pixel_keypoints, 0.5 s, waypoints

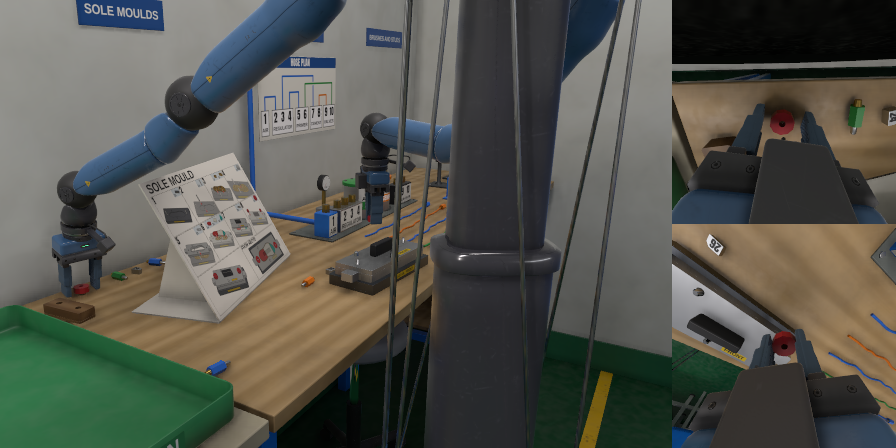R 96 -17 1433, 0 96 27, -23 -26 94, 31. L -552 134 1225, -14 91 39, 68 -19 71, 51. Base. Camera 477, 1 -96 -27

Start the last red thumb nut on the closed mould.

R537419500538491505535486495 L244516500254587490237593510 B500500500
